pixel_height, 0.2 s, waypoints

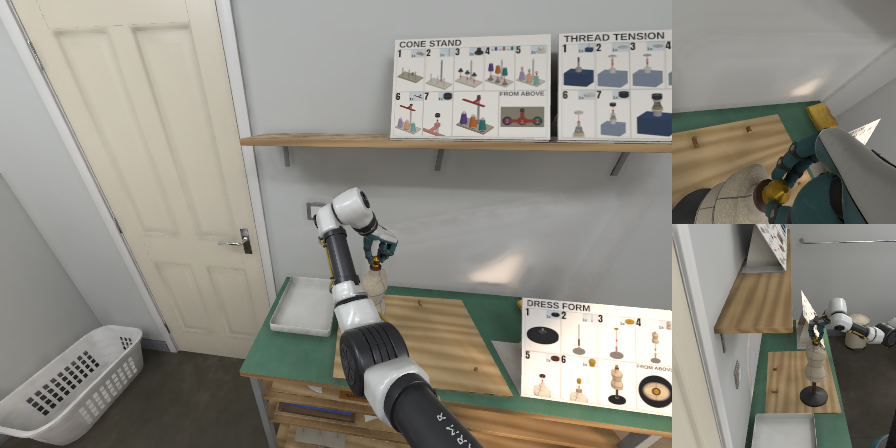R 120 392 558, -1 100 -1, 86 1 50, 19, tips 15 30 124, 24 64 125, 7 64 125, -10 41 58, -22 41 53. Base. Camera 789, 0 44 90, 100 0 0

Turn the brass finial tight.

R375257398500523499486t500501500i500500500r500499501l501500501 B500500500
